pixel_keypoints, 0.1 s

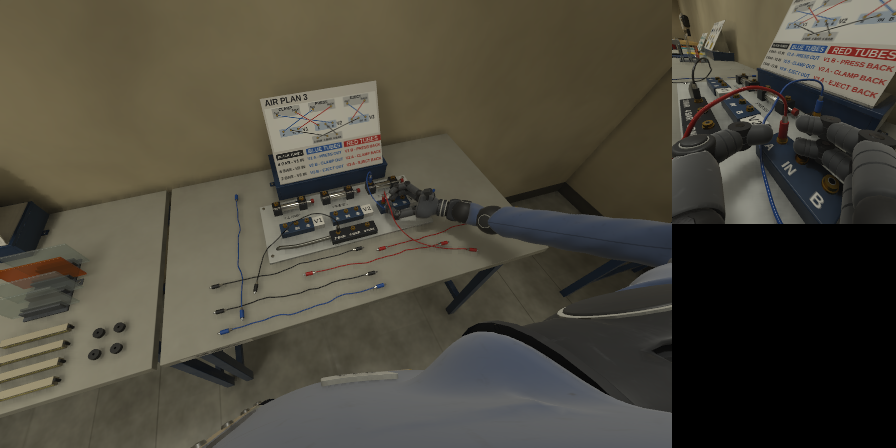R 195 -95 1029, -90 -21 39, 40 -77 50, 25, tips 0 -24 158, 15 23 160, -15 23 160. Base. Head -16 53. Camera 829, 0 -59 -80

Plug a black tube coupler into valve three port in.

R596471480561469480564456480t500500500i500501500m500501500 B500500500 E500500
